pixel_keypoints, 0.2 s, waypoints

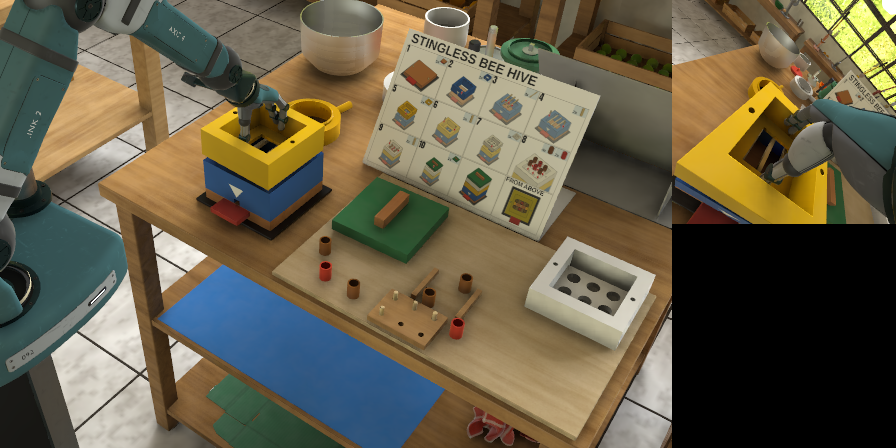R -148 -176 1551, -4 73 68, 60 -52 61, 87, tips 14 0 126, 21 105 124, 4 99 127. Base. Camera 1053, 4 -75 -66

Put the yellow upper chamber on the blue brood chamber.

R422288502403387500442346503t507457479i500501499m497539484 B500500500
